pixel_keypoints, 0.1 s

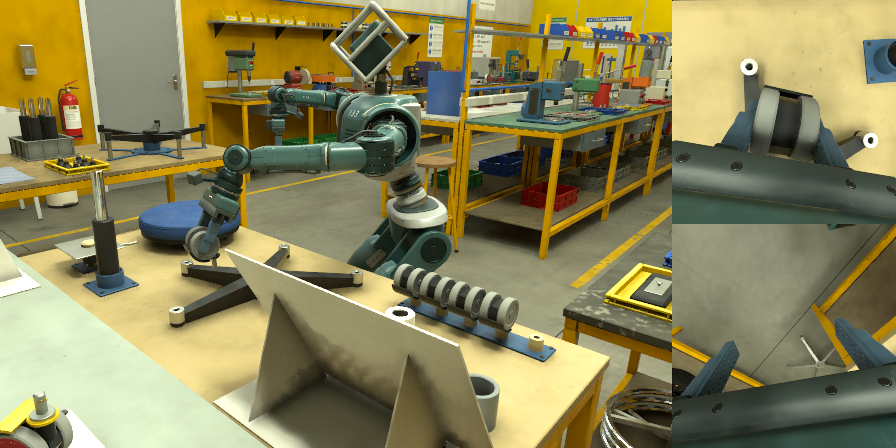R -222 -289 2055, -1 95 30, 12 30 -95, 110. L -304 44 1186, -43 90 3, -49 -26 83, 53. Base. Camera 556, 1 -95 -30

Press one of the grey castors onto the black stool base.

R442341500 L384473468355542454367555464 B500500500
